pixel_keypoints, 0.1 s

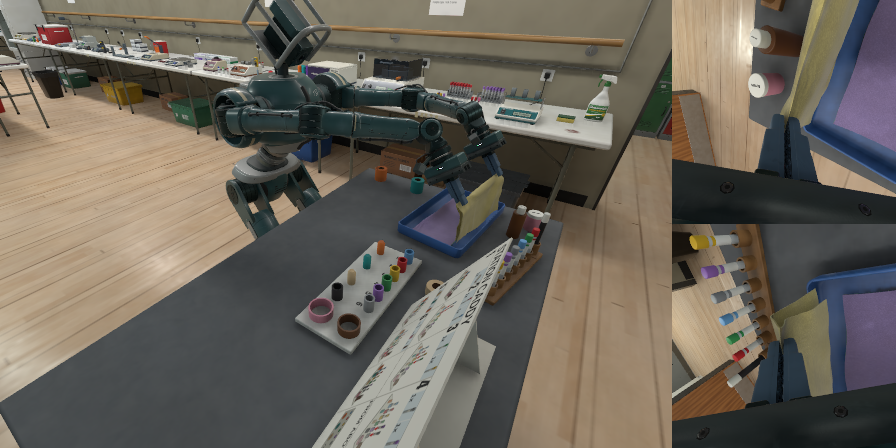R 340 -62 911, 46 89 9, -59 23 78, 2. L 513 -163 1069, 46 88 8, -58 23 78, 3. Base. Camera 1333, 1 -84 -55

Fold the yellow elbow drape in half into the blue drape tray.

R608407507632463502623468509 L646373506657426508667421501 B500500500
